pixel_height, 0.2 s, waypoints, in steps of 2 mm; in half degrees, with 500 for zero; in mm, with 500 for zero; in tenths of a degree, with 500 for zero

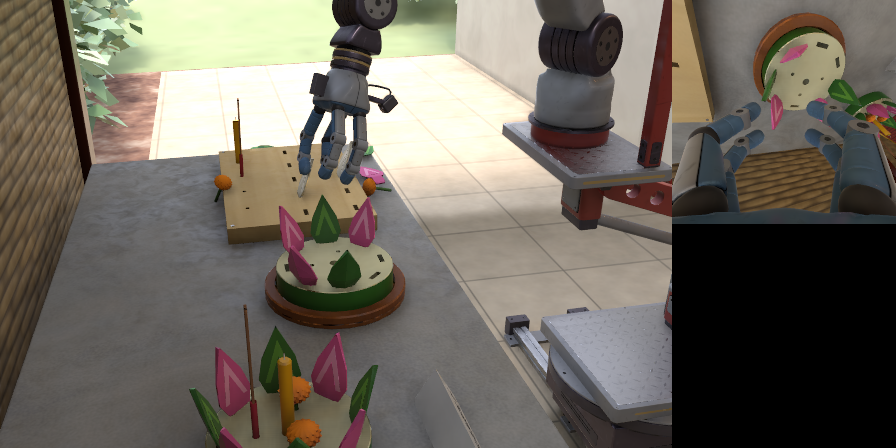R -23 395 1030, -25 89 -37, 46 -23 -86, 50, tips 18 -33 147, 18 33 147, -18 33 147, -18 -33 146. Base. Camera 1379, -1 43 90, 100 2 0

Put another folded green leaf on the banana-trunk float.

R330152495487527490499t500501500i500500500m500500500r500500500 B500500500
